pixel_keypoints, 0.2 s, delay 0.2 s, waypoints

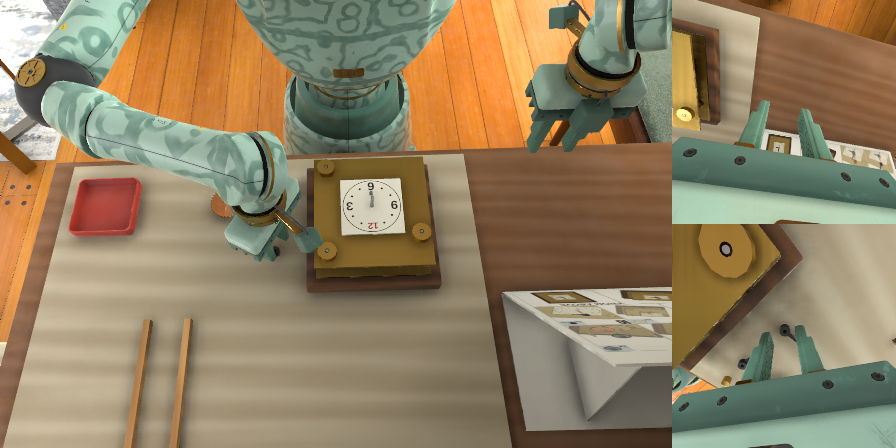R -92 29 719, 3 44 90, -46 80 -38, 28. L 286 -110 636, 3 44 90, 100 -3 -2, 36. Base. Camera 706, -3 -44 -90

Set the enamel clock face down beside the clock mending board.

R418444429441487441424528440 L754280502 B500500500
